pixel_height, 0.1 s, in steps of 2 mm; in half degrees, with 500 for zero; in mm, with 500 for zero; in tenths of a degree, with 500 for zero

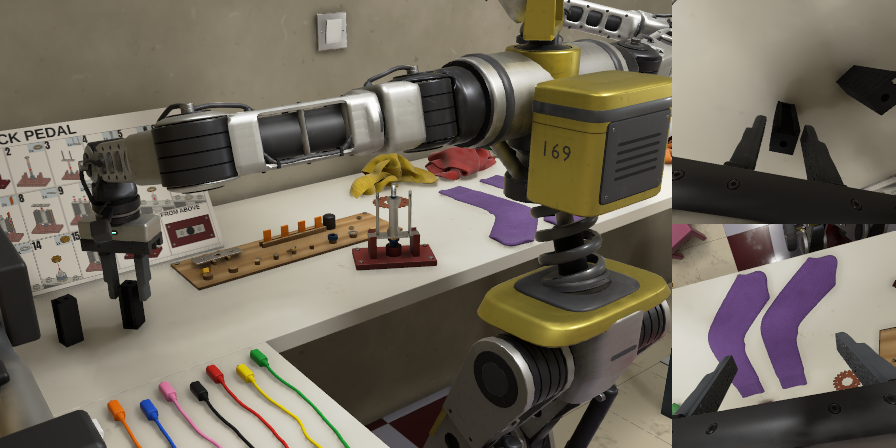R 383 295 1378, 0 100 0, -82 0 -57, 110. L -334 467 960, 0 100 0, -98 0 20, 40. Base. Camera 1347, -1 36 93, 100 3 0

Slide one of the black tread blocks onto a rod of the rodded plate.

R528112526 L129290440500500500475
